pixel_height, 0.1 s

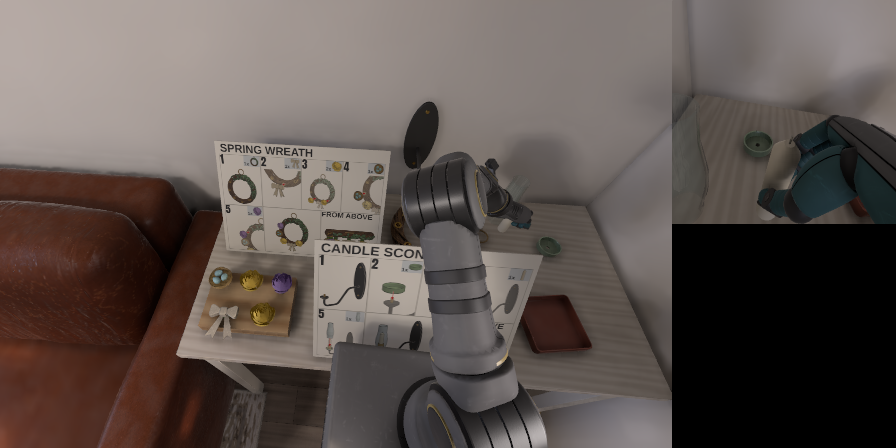R 437 647 475, 27 87 41, 85 -2 -52, 16, tips 13 24 104, 18 52 106, 3 53 105. Base. Camera 777, 0 82 58, 100 0 0

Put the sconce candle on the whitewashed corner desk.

R510227083500511500485t501510498i499493498m500496499 B500500500
